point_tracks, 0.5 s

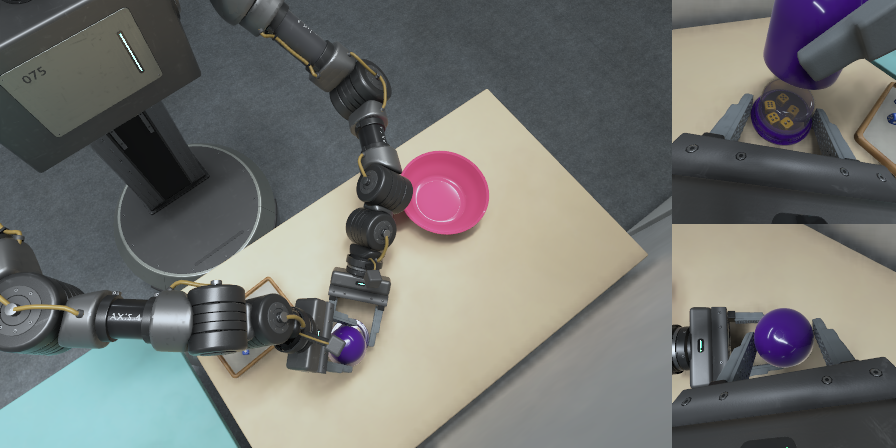R 18 210 840, 61 34 72, -12 93 -34, 68. L 28 212 925, -18 98 11, -98 -19 6, 73. Base. Camera 957, 1 -34 -94
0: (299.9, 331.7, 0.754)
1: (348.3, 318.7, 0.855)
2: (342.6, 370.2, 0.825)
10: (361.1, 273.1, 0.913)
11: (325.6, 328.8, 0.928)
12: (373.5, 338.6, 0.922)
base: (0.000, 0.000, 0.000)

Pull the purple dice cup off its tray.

0: (282.6, 385.0, 0.769)
1: (333.3, 373.5, 0.866)
2: (323.1, 419.2, 0.840)
10: (361.3, 273.4, 0.914)
11: (328.3, 329.1, 0.931)
12: (371.0, 338.0, 0.926)
